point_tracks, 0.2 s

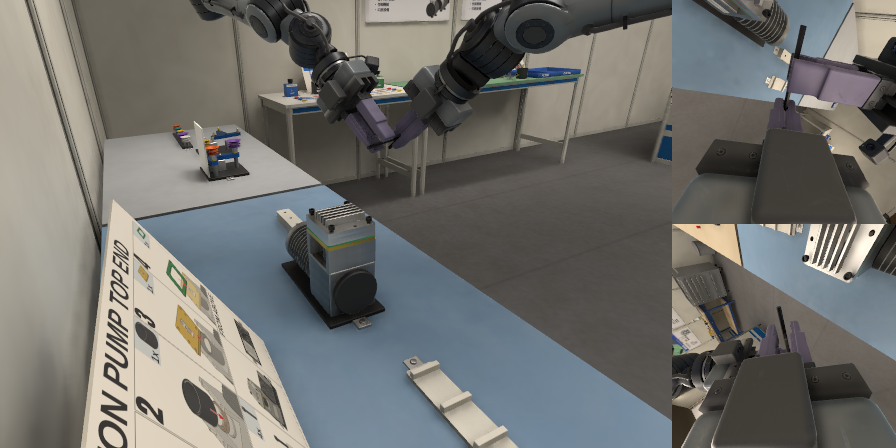R 70 -137 687, 55 82 -14, -51 47 72, 20. L 108 -147 726, -51 46 72, -55 -82 14, 4. Base. Camera 434, -3 -91 -42
0: (337.6, 80.5, 0.704)
1: (385.9, 130.5, 0.673)
2: (371.5, 145.4, 0.701)
10: (447.7, 88.6, 0.639)
11: (394.3, 131.5, 0.728)
12: (402.4, 142.9, 0.724)
base: (0.000, 0.000, 0.000)

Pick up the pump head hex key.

0: (335.2, 77.2, 0.705)
1: (383.3, 126.9, 0.674)
2: (369.1, 142.0, 0.702)
10: (441.1, 87.4, 0.637)
11: (390.5, 133.7, 0.725)
12: (397.3, 142.8, 0.721)
